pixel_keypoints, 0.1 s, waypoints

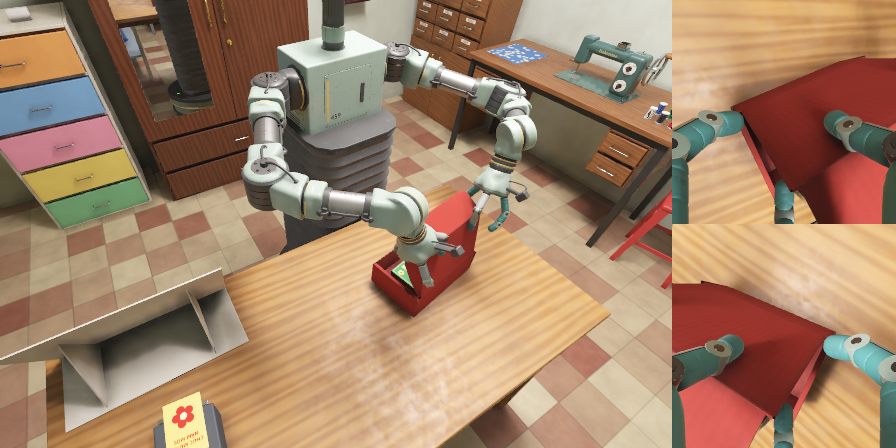R 216 95 857, 38 50 78, -78 62 -2, 74, tips 0 -45 147, 39 22 147, -39 22 146. L 376 -5 956, -25 88 40, -56 20 -80, 74, tips 0 45 147, 38 -23 147, -39 -22 146. Base. Camera 876, 1 -70 -71

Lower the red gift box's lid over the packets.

R569517527595536520570572515t500500500i500500500m499498500 L647432522627498520637492509t500500500i500500500m499503500 B500500500
